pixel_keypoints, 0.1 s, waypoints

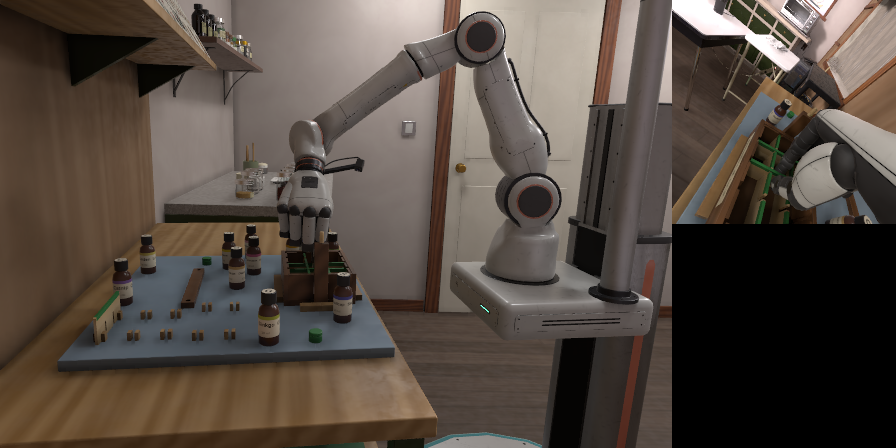R -42 80 1007, -4 99 13, 2 13 -99, 0, tips 22 55 176, 24 77 178, 9 64 89, -15 61 79, -31 59 72. Base. Camera 365, 2 -98 -21

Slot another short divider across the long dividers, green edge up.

R481464499479549502479553496t500494500i499507500m500499503r500500502l501499502 B500500500
